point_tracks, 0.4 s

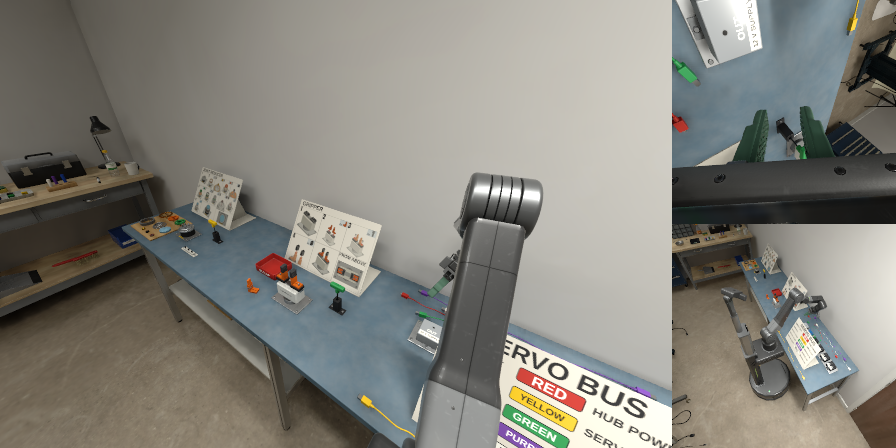R 302 213 783, -62 75 22, -45 -11 -89, 31. Base. Camera 755, 0 -87 -50
0: (460.1, 263.7, 0.756)
1: (432.7, 290.1, 0.806)
2: (431.0, 292.2, 0.761)
base: (0.000, 0.000, 0.000)

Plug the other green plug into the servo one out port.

0: (470.3, 273.1, 0.759)
1: (441.2, 297.4, 0.812)
2: (432.8, 290.7, 0.790)
